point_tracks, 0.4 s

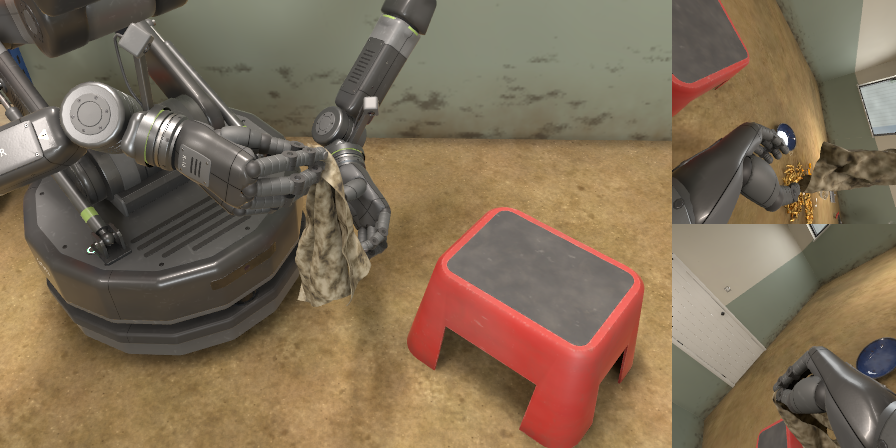R -25 -71 726, 90 -9 42, 37 65 -66, 0, tips 14 43 125, 22 50 126, 6 51 126, -12 47 122, -28 49 109. L 17 15 1001, -40 58 -71, -80 -60 -3, 44, tips 15 -18 124, 21 -76 125, 4 -77 125, -13 -77 121, -27 -79 109. Camera 1103, -3 -71 -71
0: (198.9, 162.0, 0.676)
1: (307.6, 150.4, 0.733)
2: (314.2, 161.5, 0.720)
3: (0.014, 0.043, 0.125)
4: (0.022, 0.050, 0.126)
5: (0.006, 0.051, 0.126)
6: (-0.012, 0.047, 0.122)
7: (-0.028, 0.049, 0.109)
10: (376.4, 188.4, 1.086)
11: (329.0, 220.1, 1.000)
12: (364.1, 246.4, 1.002)
13: (0.015, -0.018, 0.124)
14: (0.021, -0.076, 0.125)
15: (0.004, -0.077, 0.125)
16: (-0.013, -0.077, 0.121)
17: (-0.027, -0.079, 0.109)

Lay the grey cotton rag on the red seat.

0: (201.6, 149.6, 0.690)
1: (316.3, 154.3, 0.729)
2: (318.7, 166.5, 0.715)
3: (0.021, 0.086, 0.098)
4: (0.018, 0.024, 0.113)
5: (0.005, 0.036, 0.118)
7: (-0.028, 0.050, 0.109)
10: (362.5, 204.4, 1.073)
11: (321.0, 243.1, 0.983)
12: (358.4, 265.3, 0.988)
13: (0.015, -0.018, 0.125)
14: (0.021, -0.075, 0.125)
15: (0.004, -0.076, 0.125)
16: (-0.013, -0.076, 0.121)
